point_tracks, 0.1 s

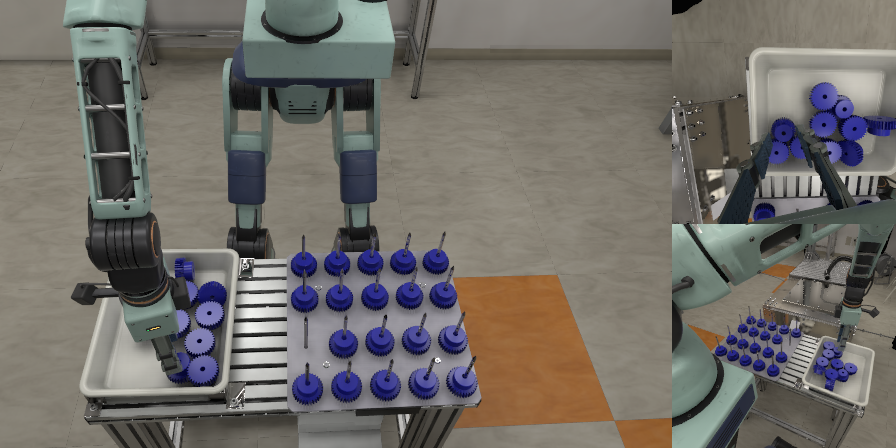R -262 196 856, -6 63 77, -31 -75 58, 43. Base. Camera 871, 4 -64 -76
0: (153.1, 309.1, 0.763)
1: (171.3, 365.9, 0.837)
2: (165.8, 330.4, 0.874)
base: (0.000, 0.000, 0.000)

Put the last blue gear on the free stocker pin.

0: (154.9, 313.0, 0.768)
1: (172.0, 369.5, 0.842)
2: (167.3, 333.9, 0.879)
